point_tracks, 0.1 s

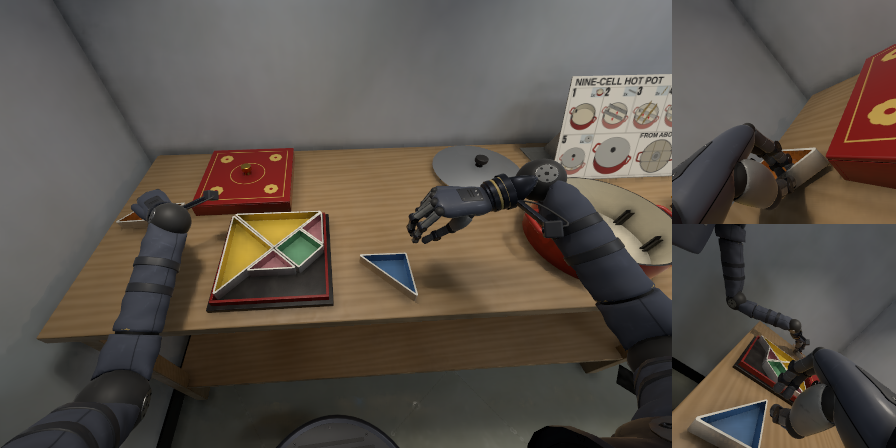R 173 26 547, -46 62 64, -88 -28 -38, 13, tips 15 33 124, 23 61 125, 6 61 125, -10 40 66, -21 39 59. L -455 -24 729, -34 36 87, 65 76 -7, 0, tips 15 -39 123, 23 -54 126, 6 -53 126, -10 -40 62, -21 -40 56. Base. Camera 560, 0 -67 -74
0: (466.8, 195.2, 0.471)
1: (427.0, 237.8, 0.553)
2: (414.6, 233.5, 0.541)
3: (0.015, 0.033, 0.124)
4: (0.023, 0.061, 0.125)
5: (0.006, 0.061, 0.125)
6: (-0.010, 0.040, 0.066)
7: (-0.021, 0.039, 0.059)
10: (155.2, 194.1, 0.625)
11: (168.3, 217.0, 0.729)
12: (163.8, 211.4, 0.730)
13: (0.015, -0.039, 0.123)
14: (0.023, -0.054, 0.126)
15: (0.006, -0.053, 0.126)
16: (-0.010, -0.040, 0.062)
17: (-0.021, -0.040, 0.056)
base: (0.000, 0.000, 0.000)

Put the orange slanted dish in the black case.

0: (467.1, 195.3, 0.470)
1: (427.2, 237.8, 0.553)
2: (414.7, 233.6, 0.541)
4: (0.023, 0.060, 0.126)
10: (151.0, 187.5, 0.610)
11: (164.9, 211.8, 0.714)
12: (160.3, 206.1, 0.715)
13: (0.016, -0.054, 0.118)
14: (0.022, -0.046, 0.122)
15: (0.005, -0.045, 0.121)
16: (-0.010, -0.040, 0.059)
17: (-0.021, -0.040, 0.054)
